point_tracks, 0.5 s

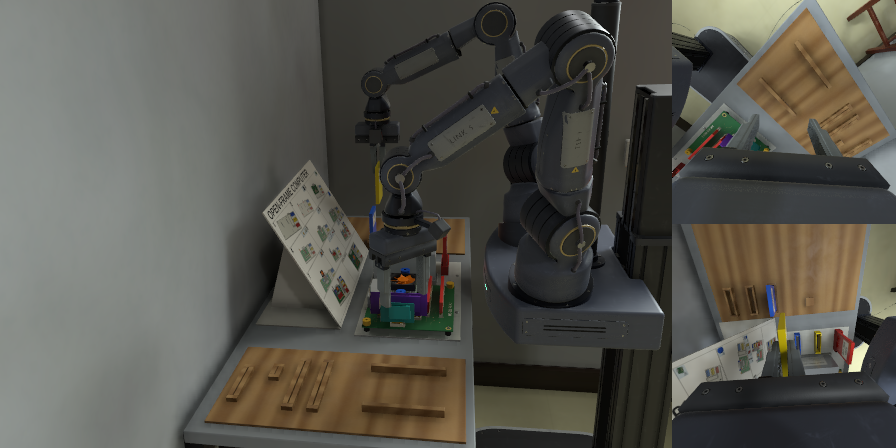R 112 -146 1654, 5 93 35, 98 2 -20, 8. L 120 121 1104, 6 94 35, -85 23 -48, 70. Base. Camera 679, -5 -94 -35
0: (376.4, 122.3, 1.612)
1: (372.2, 167.5, 1.657)
2: (382.9, 167.5, 1.651)
10: (401.8, 228.3, 1.062)
11: (382.3, 299.4, 1.083)
12: (423.0, 285.0, 1.125)
base: (0.000, 0.000, 0.000)

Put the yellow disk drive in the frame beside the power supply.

0: (405.9, 143.1, 1.536)
1: (402.4, 189.9, 1.580)
2: (410.6, 189.9, 1.576)
10: (401.7, 228.2, 1.062)
11: (382.2, 299.2, 1.083)
12: (422.9, 284.9, 1.126)
